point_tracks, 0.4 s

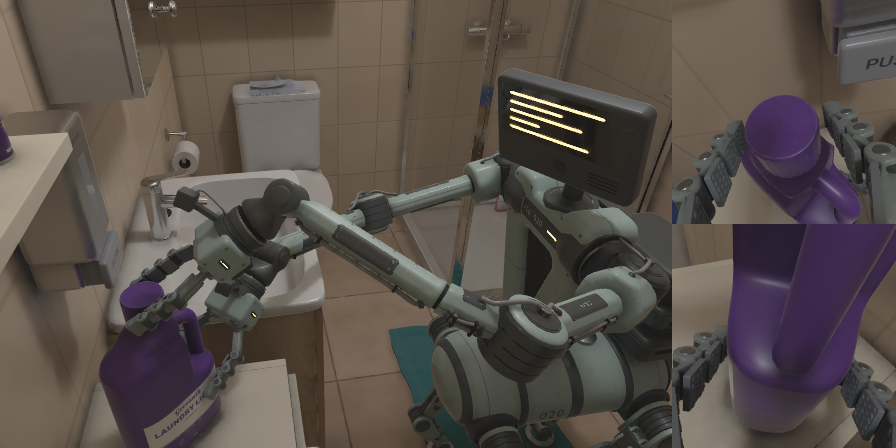R -239 248 839, -48 80 -36, -84 -30 46, 89. L -263 107 706, -81 57 11, -26 -52 81, 70. Camera 748, 0 -84 -55
0: (228.6, 312.4, 0.883)
1: (211.8, 391.2, 0.815)
2: (164.3, 362.1, 0.864)
10: (211.3, 251.8, 0.692)
11: (143.1, 281.2, 0.742)
12: (140.1, 324.1, 0.669)

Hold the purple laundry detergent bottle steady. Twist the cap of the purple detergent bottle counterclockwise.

0: (228.6, 312.6, 0.882)
1: (209.3, 390.1, 0.816)
2: (166.2, 363.4, 0.862)
10: (198.4, 281.1, 0.639)
11: (161.7, 280.9, 0.740)
12: (118.6, 322.6, 0.669)
